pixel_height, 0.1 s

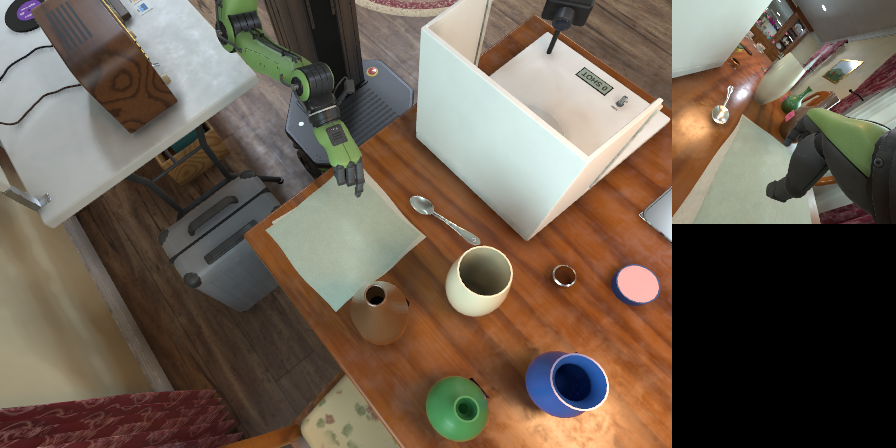R -91 881 448, -4 93 -36, 49 -30 -82, 41, tips 15 8 124, 15 85 125, 6 44 74, -10 40 66. Camera 983, -13 92 37, 99 14 0

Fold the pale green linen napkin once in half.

R360184093508494514501t500500500i500501500m499500500r500500500
